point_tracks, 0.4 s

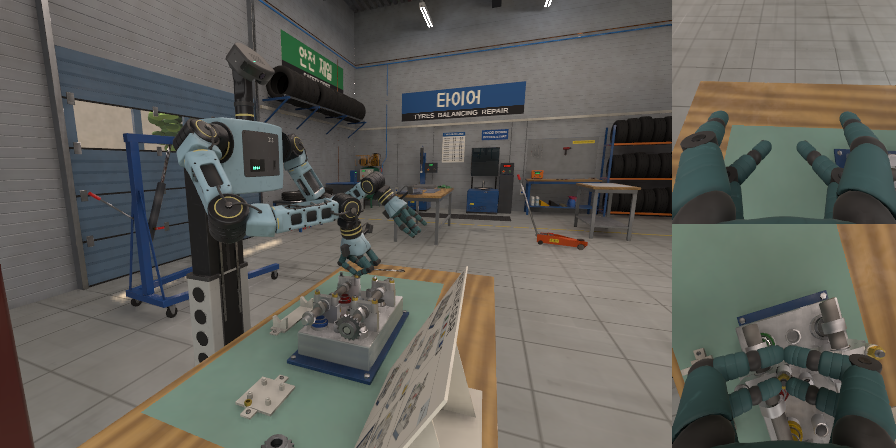R 76 148 1008, 23 88 41, 76 10 -64, 0, tips 19 -7 108, 19 7 108, -19 9 109, -19 -10 109. L 276 18 1160, 66 73 -14, -38 18 -91, 112, tips 19 66 131, 19 -66 131, -19 -22 132, -19 23 131. Base. Camera 463, -1 -99 -17
0: (352.3, 237.8, 0.959)
1: (358.0, 272.1, 1.014)
2: (363.4, 273.5, 1.001)
3: (0.019, -0.007, 0.108)
4: (0.019, 0.007, 0.108)
5: (-0.019, 0.009, 0.109)
6: (-0.019, -0.010, 0.109)
10: (391.6, 202.8, 1.176)
11: (412.2, 232.2, 1.100)
12: (418.7, 224.7, 1.220)
13: (0.019, 0.066, 0.131)
14: (0.019, -0.066, 0.131)
15: (-0.019, -0.022, 0.132)
16: (-0.019, 0.023, 0.131)
base: (0.000, 0.000, 0.000)

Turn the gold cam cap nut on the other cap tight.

0: (350.1, 237.0, 0.976)
1: (364.6, 274.5, 0.994)
2: (363.4, 276.7, 0.975)
3: (0.019, -0.004, 0.105)
4: (0.019, 0.002, 0.104)
5: (-0.019, 0.002, 0.104)
6: (-0.019, -0.002, 0.104)
10: (391.7, 202.9, 1.176)
11: (412.4, 232.3, 1.100)
12: (418.8, 224.8, 1.220)
13: (0.019, 0.066, 0.130)
